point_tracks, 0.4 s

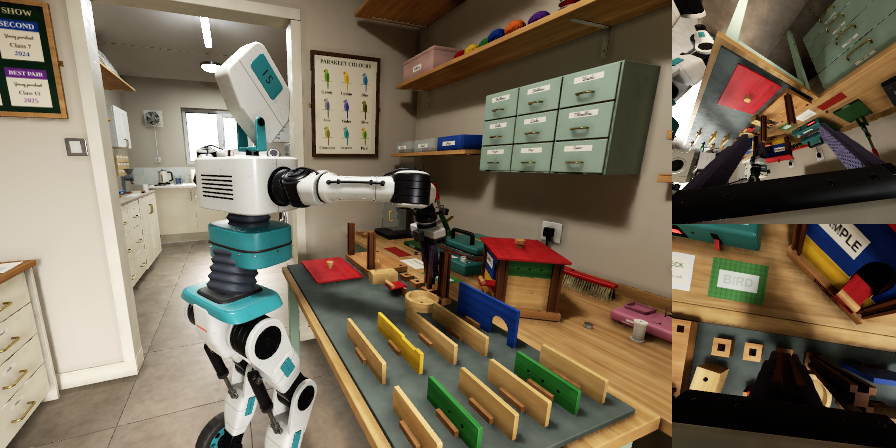R 327 164 1033, 17 95 25, 35 18 -92, 26. L -131 -139 1419, 67 73 -16, 42 -18 89, 128. Base. Camera 1240, 0 -98 -20
0: (427.0, 237.7, 1.003)
1: (425.9, 268.4, 1.054)
2: (434.4, 272.7, 1.012)
10: (291.1, 175.8, 1.439)
11: (314.8, 192.2, 1.485)
12: (299.2, 195.1, 1.353)
base: (0.000, 0.000, 0.000)

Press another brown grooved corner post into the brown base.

0: (419.4, 222.0, 1.044)
1: (420.9, 253.3, 1.083)
2: (424.3, 254.8, 1.065)
10: (291.0, 175.8, 1.439)
11: (314.8, 192.2, 1.485)
12: (299.1, 195.1, 1.353)
